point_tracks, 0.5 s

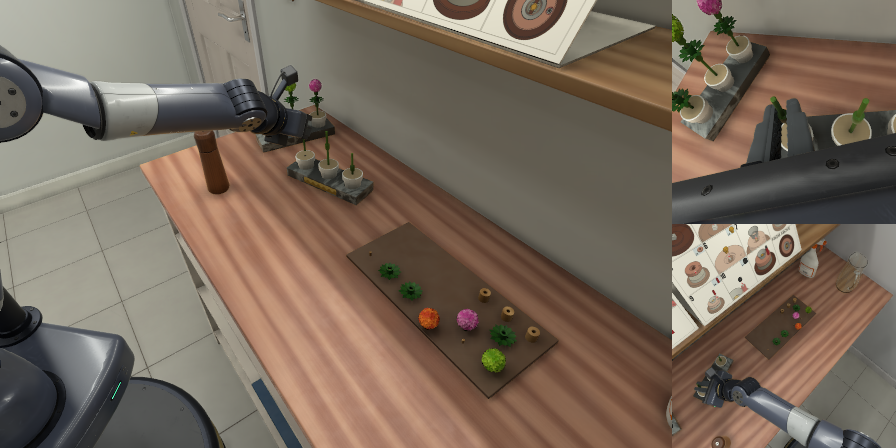R -72 -202 919, 38 -3 92, 89 26 -36, 9. Base. Camera 568, -4 -75 -66
0: (272.5, 117.5, 0.808)
1: (295.7, 127.5, 0.924)
2: (307.4, 130.0, 0.913)
base: (0.000, 0.000, 0.000)

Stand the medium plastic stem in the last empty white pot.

0: (273.6, 126.7, 0.821)
1: (296.3, 135.7, 0.937)
2: (307.9, 138.1, 0.926)
